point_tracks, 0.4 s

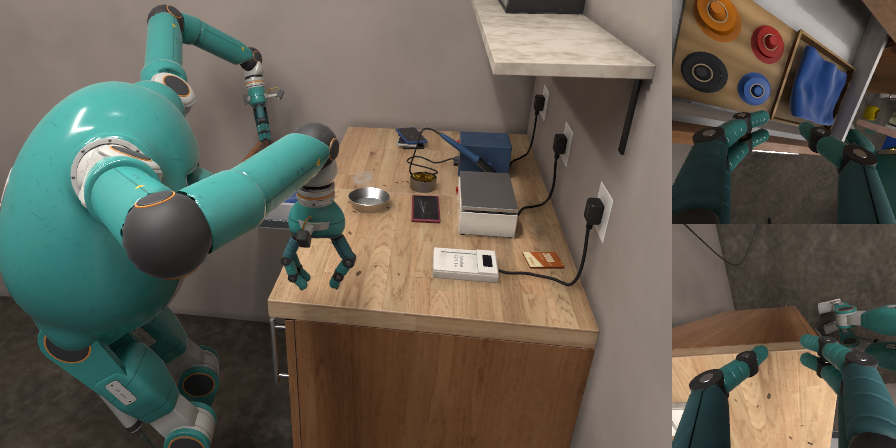R -28 92 949, 2 88 47, -98 -7 18, 35, tips 0 -26 145, 12 25 146, -12 26 146. L -221 -274 1755, 17 98 11, 12 9 -99, 32, tips 0 25 145, 12 -24 147, -12 -24 146. Base. Camera 757, -1 -88 -47
0: (315.6, 214.1, 0.893)
1: (334.1, 279.3, 0.944)
2: (302.3, 276.4, 0.954)
3: (0.000, -0.026, 0.145)
4: (0.012, 0.025, 0.146)
5: (-0.012, 0.026, 0.146)
10: (256.4, 95.8, 1.743)
11: (263.7, 133.9, 1.730)
12: (263.8, 135.1, 1.781)
13: (0.000, 0.025, 0.145)
14: (0.012, -0.024, 0.147)
15: (-0.012, -0.024, 0.146)
base: (0.000, 0.000, 0.000)

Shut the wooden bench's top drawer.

0: (315.6, 214.1, 0.893)
1: (334.0, 279.3, 0.944)
2: (302.4, 276.4, 0.954)
5: (-0.012, 0.025, 0.146)
10: (235.4, 98.2, 1.796)
11: (248.8, 132.9, 1.782)
12: (246.7, 135.5, 1.817)
13: (0.000, 0.017, 0.145)
14: (0.012, -0.016, 0.147)
15: (-0.012, -0.016, 0.146)
